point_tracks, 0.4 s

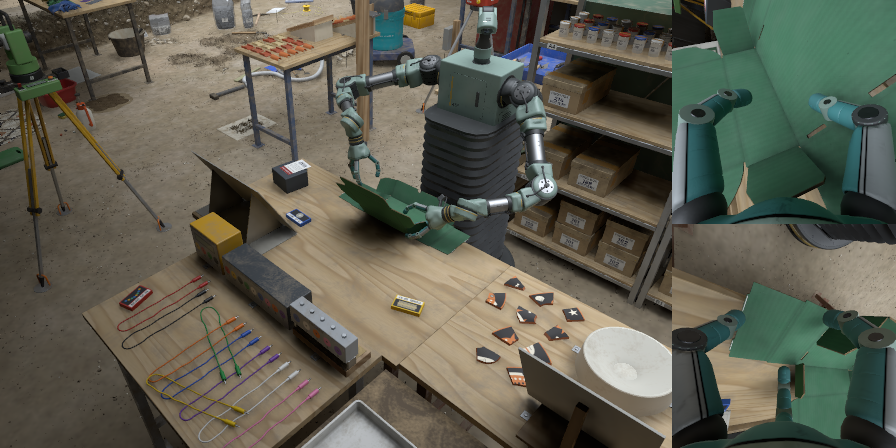R 116 -193 2233, 22 90 38, 63 17 -76, 96, tips 0 -56 146, 49 28 146, -48 28 147. L 284 -2 2015, -72 20 66, 69 9 72, 79, tips 0 40 145, 42 -24 146, -47 -29 147. Base. Camera 2030, -4 -80 -60
0: (357.0, 149.3, 2.187)
1: (353.8, 175.3, 2.277)
2: (372.5, 178.1, 2.189)
3: (0.000, -0.056, 0.146)
4: (0.049, 0.028, 0.146)
5: (-0.048, 0.028, 0.147)
10: (437.8, 215.8, 1.935)
11: (418.3, 223.6, 2.050)
12: (402.7, 221.2, 1.979)
13: (0.000, 0.040, 0.145)
14: (0.042, -0.024, 0.146)
15: (-0.047, -0.029, 0.147)
base: (0.000, 0.000, 0.000)

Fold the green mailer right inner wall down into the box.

0: (357.2, 145.2, 2.265)
1: (359.6, 174.4, 2.326)
2: (373.2, 170.1, 2.223)
3: (0.000, -0.057, 0.147)
4: (0.048, 0.028, 0.146)
5: (-0.049, 0.028, 0.147)
10: (437.8, 217.5, 1.941)
11: (418.6, 225.9, 2.057)
12: (402.6, 223.1, 1.983)
13: (0.000, 0.049, 0.147)
15: (-0.044, -0.025, 0.147)
